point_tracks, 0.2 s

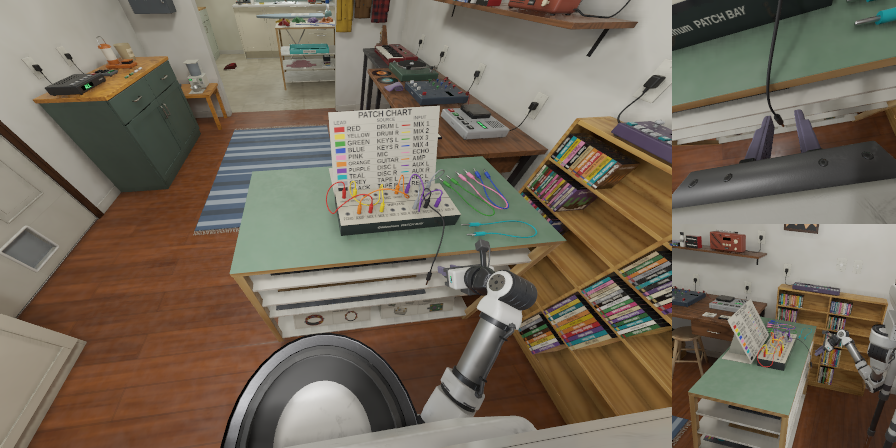R 341 138 685, -9 1 100, 99 -10 9, 30. Base. Camera 1358, 0 -66 -75
0: (474.2, 277.3, 0.566)
1: (438.8, 269.2, 0.683)
2: (454.2, 267.3, 0.688)
base: (0.000, 0.000, 0.000)

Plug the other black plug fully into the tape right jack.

0: (466.4, 285.0, 0.599)
1: (434.2, 277.9, 0.717)
2: (448.9, 276.0, 0.721)
